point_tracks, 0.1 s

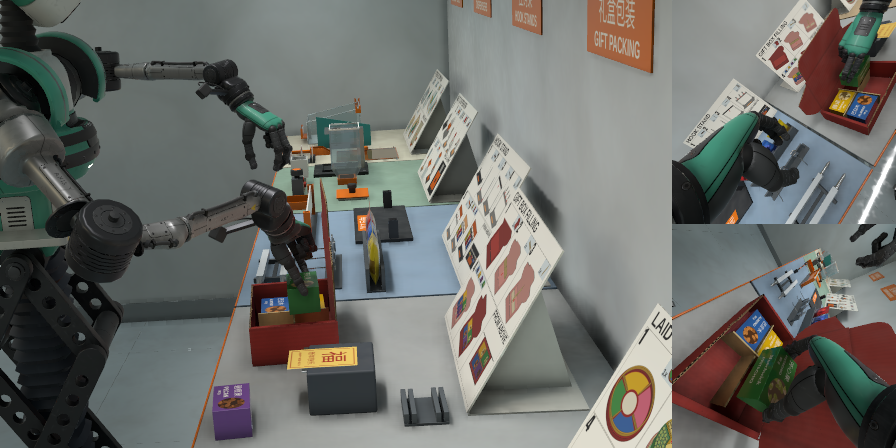R -65 105 1763, 42 87 26, -7 -26 96, 89, tips 15 -5 125, 24 100 126, 7 97 125, -10 42 56, -22 41 51. L -152 -131 2039, 6 96 26, -90 -6 43, 45, tips 15 -17 125, 24 -77 126, 7 -77 126, -10 -41 66, -21 -39 59. Base. Camera 697, -6 -96 -26
0: (272.8, 223.4, 1.731)
1: (301.7, 288.4, 1.710)
2: (299.5, 270.2, 1.816)
3: (0.015, -0.005, 0.125)
4: (0.024, 0.100, 0.126)
5: (0.007, 0.097, 0.125)
6: (-0.010, 0.042, 0.056)
7: (-0.022, 0.041, 0.051)
10: (260.5, 107.5, 2.008)
11: (251.9, 162.0, 2.053)
12: (277.8, 163.0, 2.026)
13: (0.015, -0.017, 0.125)
14: (0.024, -0.077, 0.126)
15: (0.007, -0.077, 0.126)
16: (-0.010, -0.041, 0.066)
17: (-0.021, -0.039, 0.059)
base: (0.000, 0.000, 0.000)

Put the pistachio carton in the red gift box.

0: (274.7, 224.2, 1.730)
1: (303.4, 287.9, 1.716)
2: (301.4, 272.1, 1.807)
3: (0.015, 0.006, 0.126)
4: (0.023, 0.097, 0.127)
5: (0.007, 0.089, 0.125)
7: (-0.021, 0.041, 0.051)
16: (-0.010, -0.040, 0.065)
